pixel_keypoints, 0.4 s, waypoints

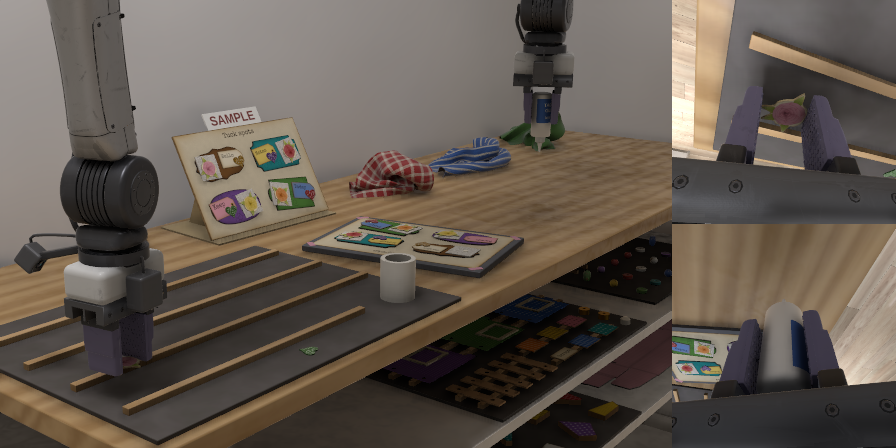R 342 -181 1644, 0 97 26, 98 6 -21, 31. L -222 133 1019, 0 97 26, 50 -23 84, 34. Base. Camera 441, 0 -97 -26

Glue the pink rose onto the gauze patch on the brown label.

R706228500688336500716337500 L311468522329621521305645522 B500500500
